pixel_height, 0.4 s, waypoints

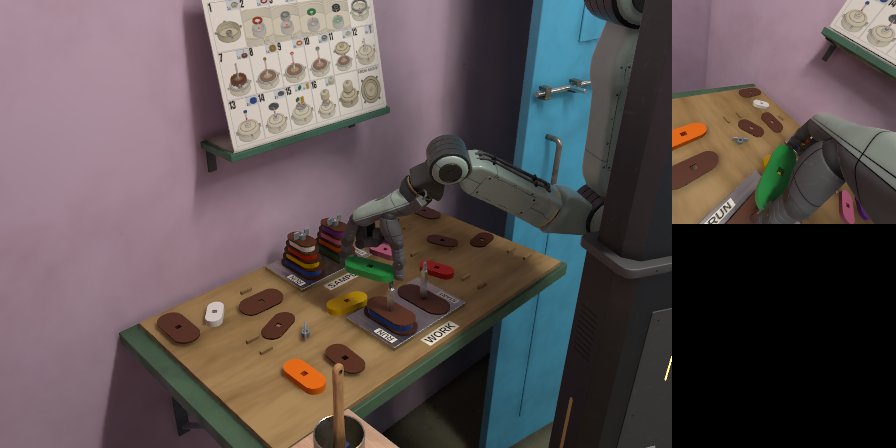R 57 633 1044, -7 99 -10, -87 -1 49, 69, tips 20 -3 149, 19 115 151, 8 53 77, -13 51 68. Base. Camera 777, -1 46 89, 100 2 0

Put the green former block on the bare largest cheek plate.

R426249145501538499485t501524502i501478503m500500500r500500500 B500500500
